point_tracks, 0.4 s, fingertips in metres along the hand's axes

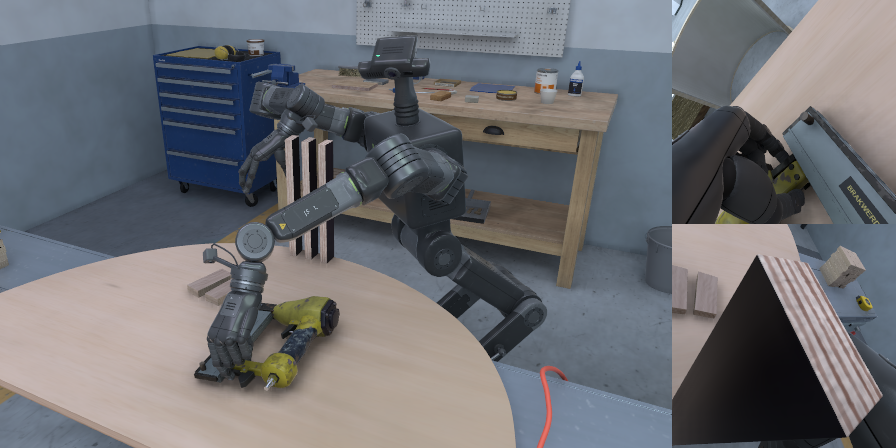R -166 -96 1500, 1 91 41, -95 14 -28, 96, tips 15 -12 123, 21 106 124, 4 106 125, -13 107 122, -28 104 102. L -176 253 1071, 16 91 39, 50 -41 76, 17, tips 14 -23 124, 15 -67 125, 6 -44 65, -10 -41 58, -22 -41 53. Camera 710, -1 -91 -41
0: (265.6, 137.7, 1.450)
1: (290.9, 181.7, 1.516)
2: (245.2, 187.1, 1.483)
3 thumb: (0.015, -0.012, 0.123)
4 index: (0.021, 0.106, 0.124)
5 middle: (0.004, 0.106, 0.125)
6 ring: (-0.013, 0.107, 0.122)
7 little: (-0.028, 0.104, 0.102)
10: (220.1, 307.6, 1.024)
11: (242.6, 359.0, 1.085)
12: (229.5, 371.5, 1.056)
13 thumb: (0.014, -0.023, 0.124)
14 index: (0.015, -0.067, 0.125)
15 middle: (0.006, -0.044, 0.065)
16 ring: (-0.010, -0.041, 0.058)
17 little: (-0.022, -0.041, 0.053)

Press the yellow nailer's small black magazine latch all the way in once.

0: (265.6, 137.8, 1.450)
1: (290.8, 181.8, 1.515)
2: (245.1, 187.3, 1.483)
10: (219.0, 302.6, 1.018)
11: (243.3, 353.1, 1.082)
12: (227.0, 368.5, 1.047)
13 thumb: (0.015, -0.015, 0.124)
14 index: (0.016, -0.078, 0.125)
15 middle: (0.006, -0.044, 0.071)
16 ring: (-0.010, -0.041, 0.060)
17 little: (-0.021, -0.039, 0.056)
